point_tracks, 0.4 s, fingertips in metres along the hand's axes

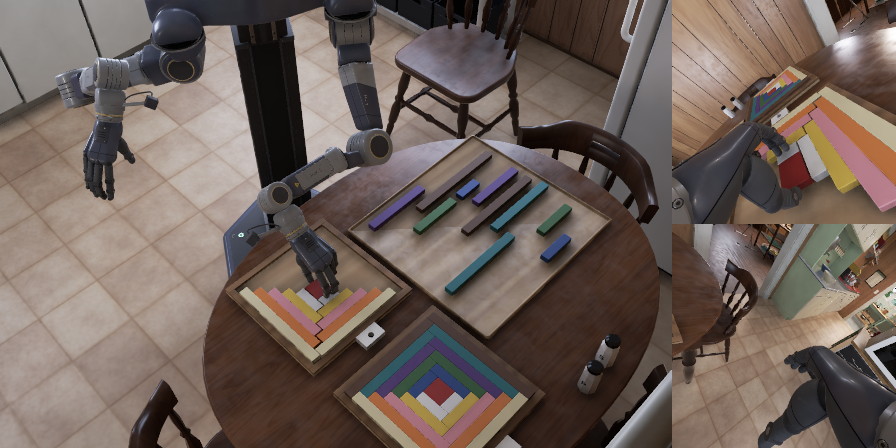R -499 -109 1657, 5 64 76, -28 74 -61, 96, tips 15 -12 123, 21 106 124, 4 106 125, -13 107 122, -28 104 102. L -39 146 1712, 19 74 64, -66 -39 64, 53, tips 15 -12 124, 24 -80 125, 7 -80 125, -10 -40 66, -22 -39 59. Base. Camera 1434, -5 -64 -76
0: (103.5, 137.8, 1.565)
1: (130.3, 158.7, 1.692)
2: (106.9, 194.0, 1.622)
3 thumb: (0.015, -0.012, 0.123)
4 index: (0.021, 0.106, 0.124)
5 middle: (0.004, 0.106, 0.125)
6 ring: (-0.013, 0.107, 0.122)
7 little: (-0.028, 0.104, 0.102)
10: (307.9, 247.9, 1.635)
11: (308.9, 277.4, 1.735)
12: (328.6, 291.0, 1.688)
13 thumb: (0.015, -0.012, 0.124)
14 index: (0.024, -0.080, 0.125)
15 middle: (0.007, -0.080, 0.125)
16 ring: (-0.010, -0.040, 0.066)
17 little: (-0.022, -0.039, 0.059)
base: (0.000, 0.000, 0.000)

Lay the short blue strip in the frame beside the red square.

0: (103.5, 137.9, 1.565)
1: (130.4, 158.7, 1.692)
2: (106.9, 194.0, 1.622)
10: (311.4, 237.1, 1.622)
11: (313.1, 268.0, 1.720)
12: (330.9, 280.0, 1.679)
13 thumb: (0.014, -0.014, 0.124)
14 index: (0.024, -0.073, 0.125)
15 middle: (0.007, -0.072, 0.125)
17 little: (-0.021, -0.040, 0.058)
